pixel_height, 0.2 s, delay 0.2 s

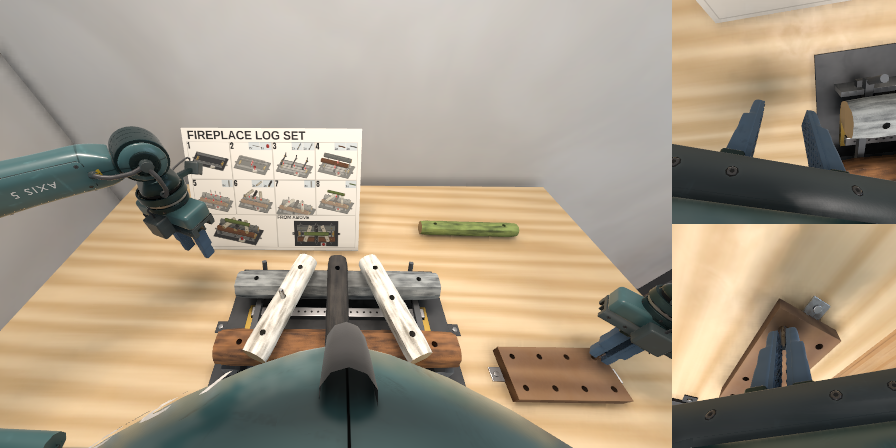R 477 481 146, -13 98 -12, 70 0 -72, 6. L -278 394 317, -1 100 0, 93 1 -37, 40. Base. Head 2 46. Camera 527, 0 72 70, 100 0 0

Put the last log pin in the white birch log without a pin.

R608342085500500500494 B500500500
